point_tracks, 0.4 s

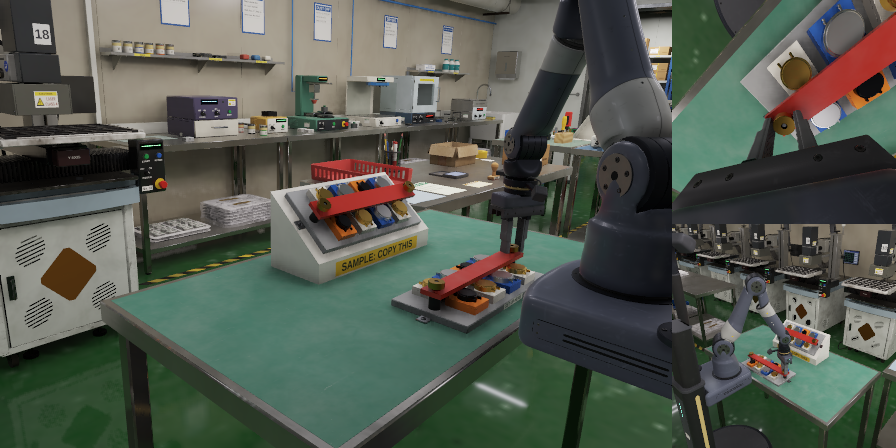R 386 49 1136, -3 96 27, -91 9 -40, 29. Base. Camera 404, 3 -96 -27
0: (518.0, 191.7, 1.104)
1: (519.8, 244.2, 1.146)
2: (502.6, 246.5, 1.126)
base: (0.000, 0.000, 0.000)

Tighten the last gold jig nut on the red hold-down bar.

0: (517.9, 191.8, 1.104)
1: (522.3, 244.0, 1.149)
2: (499.7, 247.0, 1.124)
